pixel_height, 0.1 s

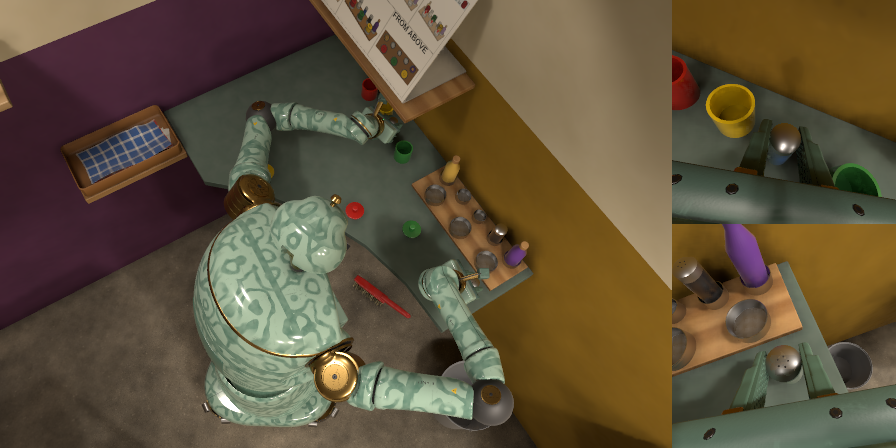R 409 1391 455, 62 74 26, 39 -1 -92, 33. L 220 1393 954, 55 64 53, 69 1 -72, 27. Base. Camera 1451, 3 91 41, 100 -3 0

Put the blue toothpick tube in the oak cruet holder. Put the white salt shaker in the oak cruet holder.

R472281059500500500490 L393120067500500500473
